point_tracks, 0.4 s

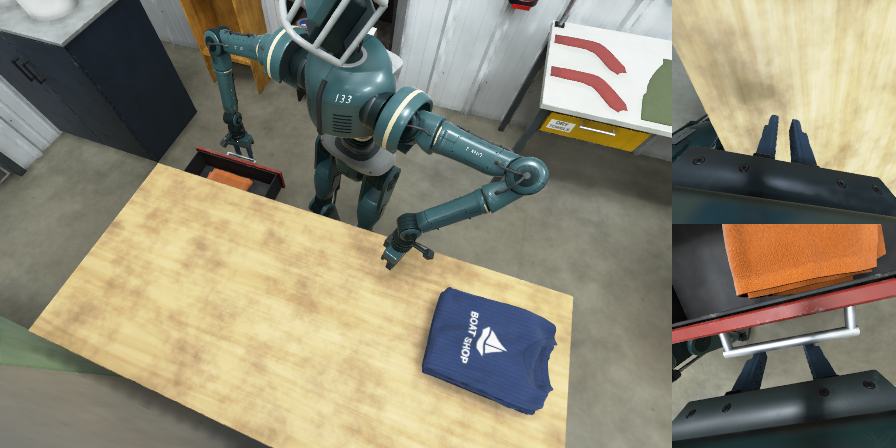R -424 -318 1555, 4 60 80, -93 -26 24, 51. L 180 128 1075, -9 57 81, -65 58 -48, 17. Base. Camera 1936, -3 -47 -88
0: (237.4, 134.3, 1.459)
1: (251.0, 156.7, 1.547)
2: (237.9, 153.5, 1.564)
10: (399.9, 242.9, 0.978)
11: (387.4, 266.1, 1.066)
12: (393.9, 258.8, 1.084)
base: (0.000, 0.000, 0.000)

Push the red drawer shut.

0: (234.2, 139.9, 1.448)
1: (247.2, 163.1, 1.532)
2: (234.0, 159.8, 1.548)
10: (399.8, 243.0, 0.977)
11: (387.3, 266.2, 1.066)
12: (393.8, 258.8, 1.084)
